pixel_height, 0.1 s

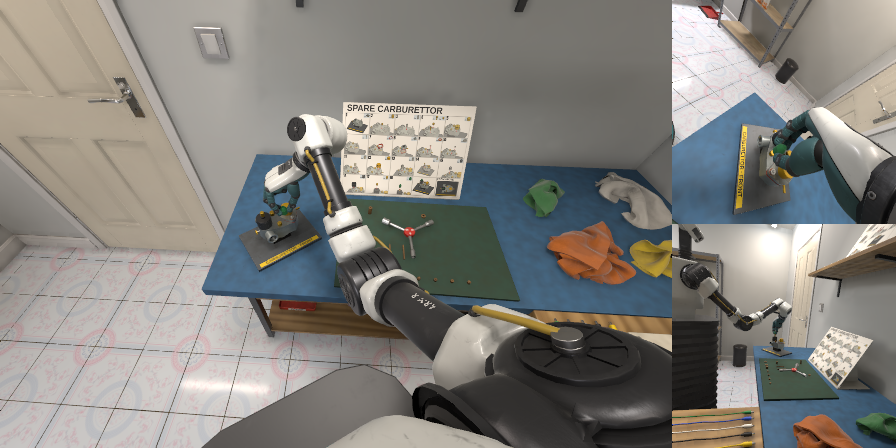R -130 520 495, -5 100 -2, -99 -5 -14, 10, tips 15 34 125, 24 59 126, 6 60 126, -10 42 61, -22 41 55. Base. Head -26 49. Camera 694, 0 76 65, 100 0 0

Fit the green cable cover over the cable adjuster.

R263204173501503500490t501505499i499497499m500499500r500500500l500500500 B500500500 E501500
